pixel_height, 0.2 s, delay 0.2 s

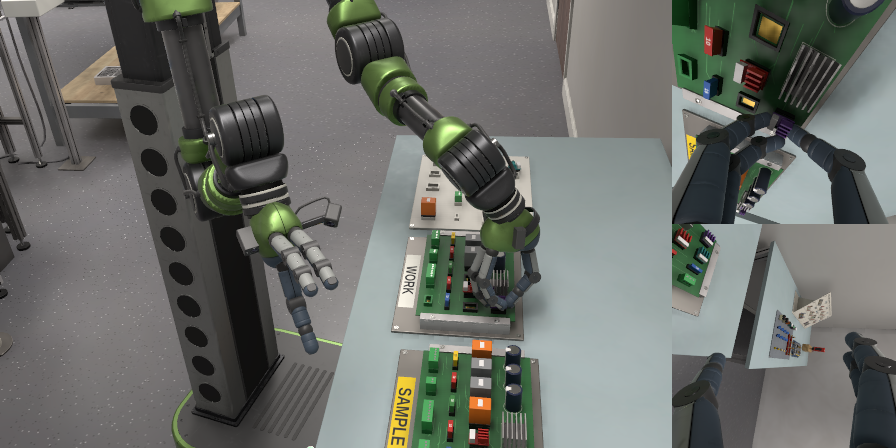R -67 530 635, 36 41 -84, 16 -91 -38, 126, tips 0 -75 146, 12 74 147, -12 74 147. L 205 743 897, -9 97 -22, 98 13 14, 8, tips 0 12 144, 12 -21 148, -12 -5 142. Base. Camera 787, -4 54 84, 100 8 0

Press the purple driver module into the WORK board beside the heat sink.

R312312257i500500500m500500500 L502300041500500500499t500501500i500499500m500499500
